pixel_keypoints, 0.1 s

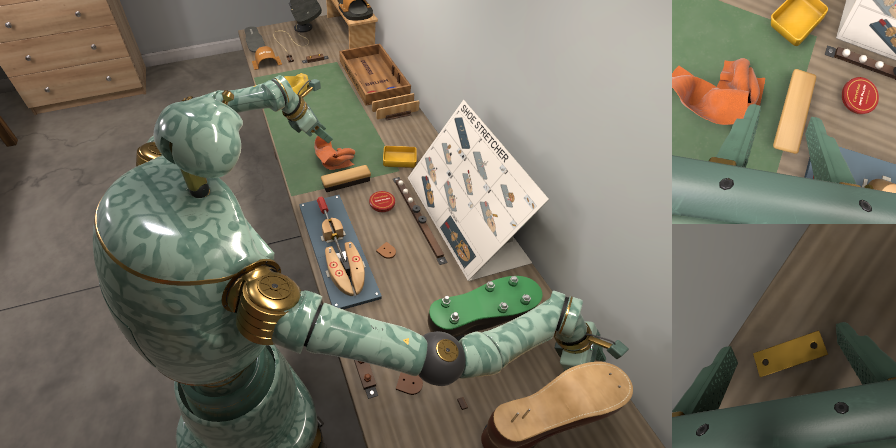R 562 330 973, 55 73 40, -50 67 -55, 95. L -34 -269 1330, 57 35 74, 38 69 -62, 45. Base. Camera 1015, -4 -66 -75

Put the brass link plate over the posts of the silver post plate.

R735680514758698514748765514 L462331500 B500500500
